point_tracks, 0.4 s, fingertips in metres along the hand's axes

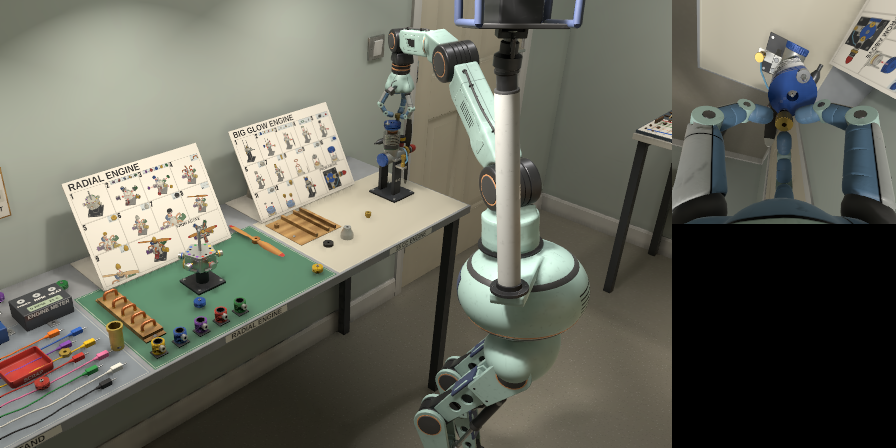R 203 -351 2325, -2 87 49, -61 -40 69, 28, tips 0 -22 133, 19 11 133, -19 11 133. Base. Camera 1871, 2 -88 -48
0: (399.1, 80.1, 2.266)
1: (401.9, 117.8, 2.308)
2: (392.0, 113.5, 2.341)
3 thumb: (0.000, -0.022, 0.133)
4 index: (0.019, 0.011, 0.133)
5 middle: (-0.019, 0.011, 0.133)
base: (0.000, 0.000, 0.000)

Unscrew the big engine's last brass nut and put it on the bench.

0: (399.3, 80.1, 2.266)
1: (396.1, 118.3, 2.304)
2: (397.7, 113.1, 2.346)
4 index: (0.020, 0.011, 0.133)
5 middle: (-0.020, 0.011, 0.133)
